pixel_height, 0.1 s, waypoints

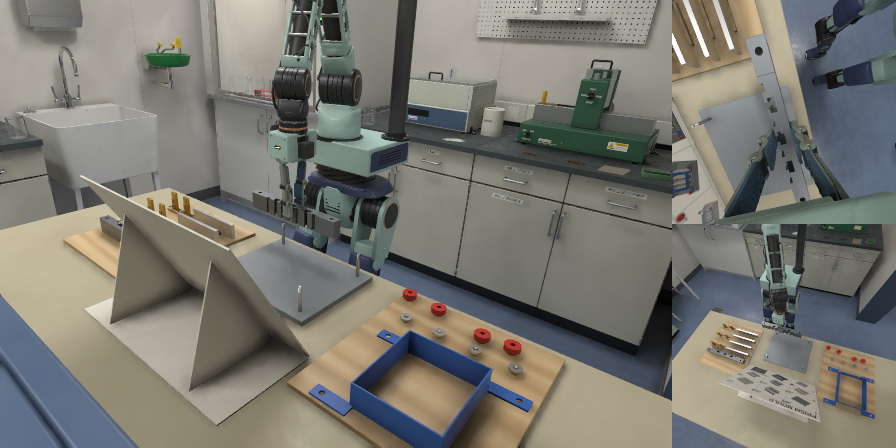R -88 393 996, 0 100 2, 64 -1 77, 24. Base. Camera 521, 1 40 92, 100 -3 0

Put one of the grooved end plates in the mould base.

R307208134499498499476 B499500500
